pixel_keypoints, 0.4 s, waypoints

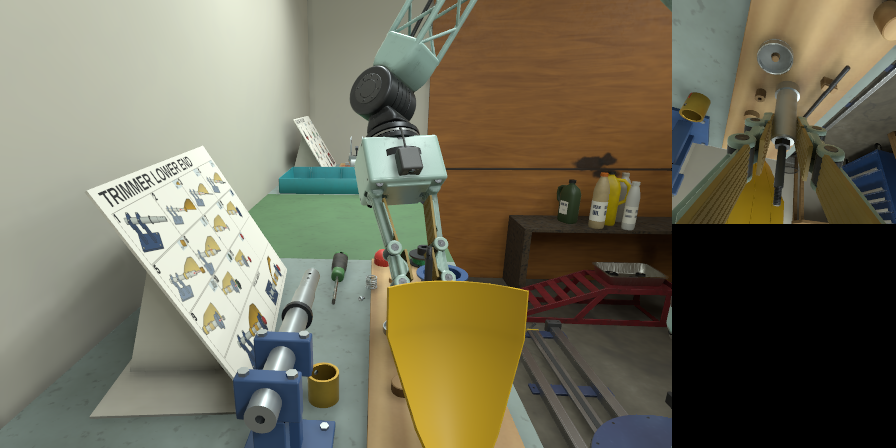R 122 102 579, 13 91 -39, 98 -7 16, 29. Base. Camera 347, -1 -96 -28

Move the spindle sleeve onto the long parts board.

R571490502566612499610606503
